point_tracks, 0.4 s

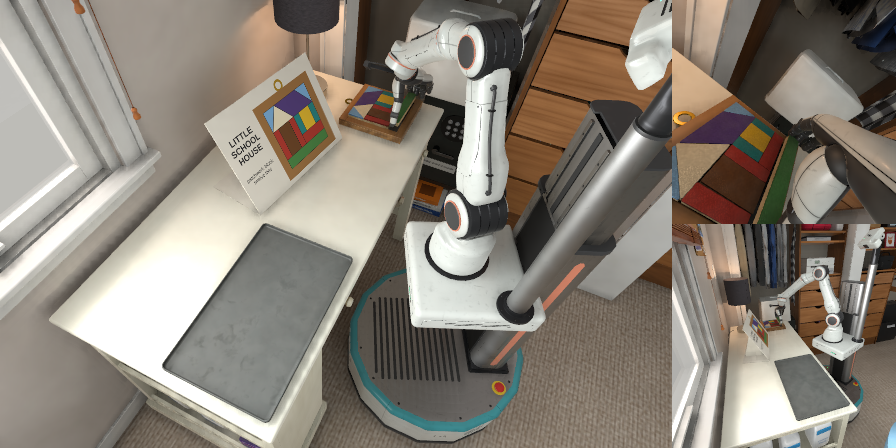R 232 -403 1488, 2 63 78, 43 -70 57, 136, tips 22 -30 166, 30 166 167, 6 166 169, -18 156 169, -40 153 142. Base. Camera 1760, 3 -61 -79
0: (405.9, 75.2, 1.395)
1: (394.1, 119.3, 1.444)
2: (409.5, 94.3, 1.532)
3: (0.022, -0.030, 0.166)
4: (0.030, 0.166, 0.167)
5: (0.006, 0.166, 0.169)
6: (-0.018, 0.156, 0.169)
7: (-0.040, 0.153, 0.142)
base: (0.000, 0.000, 0.000)

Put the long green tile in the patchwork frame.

0: (405.6, 75.7, 1.394)
1: (393.8, 119.8, 1.443)
2: (409.3, 94.7, 1.531)
3: (0.019, -0.027, 0.167)
4: (0.030, 0.156, 0.171)
5: (0.007, 0.154, 0.172)
